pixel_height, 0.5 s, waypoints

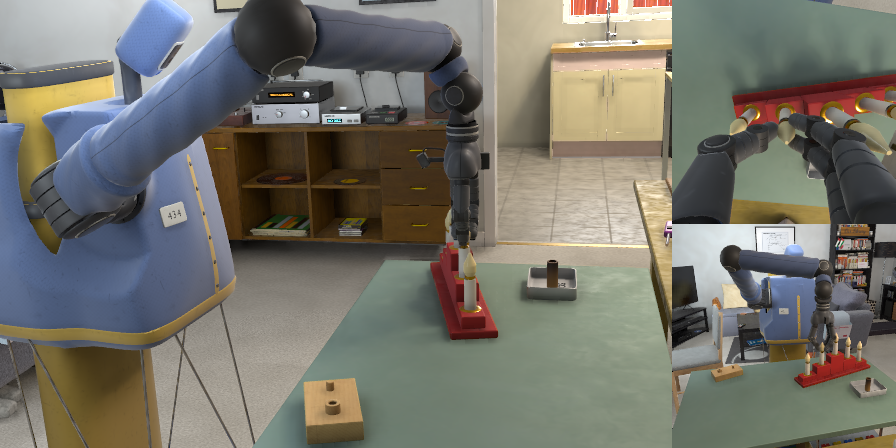R 221 445 1554, 0 100 0, 21 0 98, 11, tips 0 -18 177, 15 15 178, -15 15 178. Camera 615, -1 26 97, 100 6 0

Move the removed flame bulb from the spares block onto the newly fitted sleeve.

R461231169499605501489t500509497i500492497m500493498
